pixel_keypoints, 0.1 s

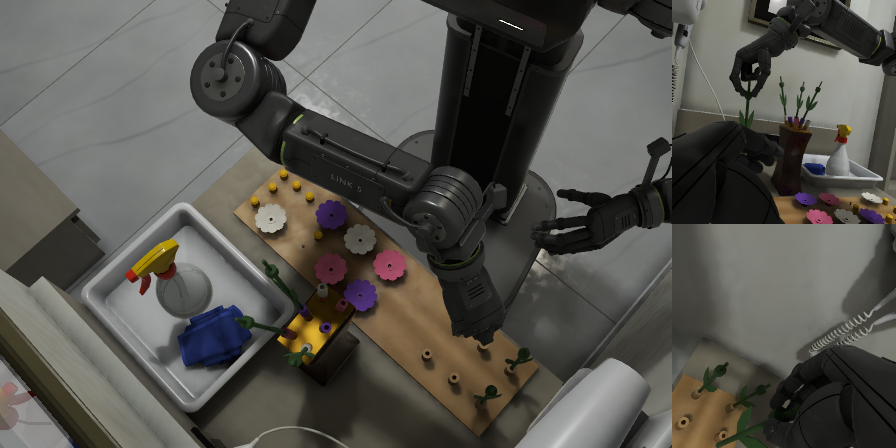R 176 114 918, 0 33 94, 49 82 -29, 8, tips 14 32 103, 19 52 104, 3 53 103, -8 34 55, -17 33 50. L 317 -18 1055, -79 -10 60, 55 -56 62, 81, tips 13 11 103, 17 -89 104, 3 -90 106, -11 -90 102, -24 -88 86. Base. Camera 1912, -6 -38 -92

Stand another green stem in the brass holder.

R630598430603616439613636443t500509497i499496499m500495498r500500500l499500500 L797492500t500501500i500500500m500500500l500500500 B500500500
